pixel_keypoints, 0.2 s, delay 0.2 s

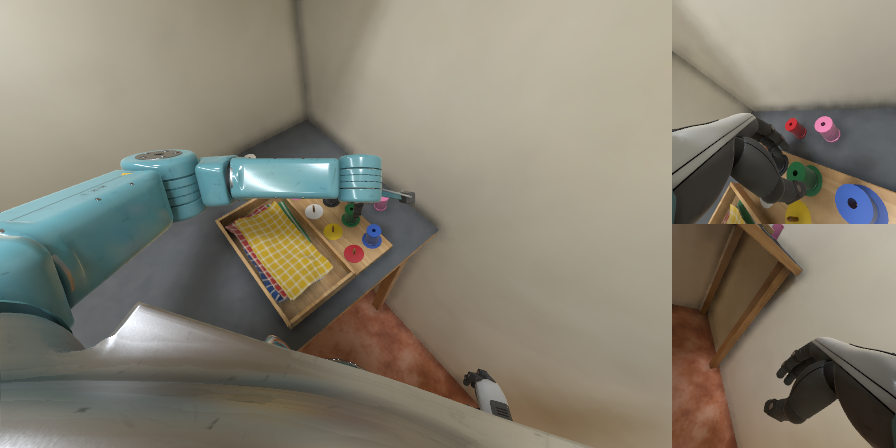R 296 380 592, 3 45 89, 28 -86 42, 34, tips 15 22 125, 21 71 125, 4 71 126. L 44 -52 624, 0 53 85, 8 84 -53, 49, tips 15 -15 125, 21 -79 125, 4 -79 126. Base. Camera 1366, 0 -53 -85

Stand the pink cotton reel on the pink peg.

R659767500631772503632736498t500500500i500500500m500500500 L538392505534469501529432507i500500500m500500500 B500500500
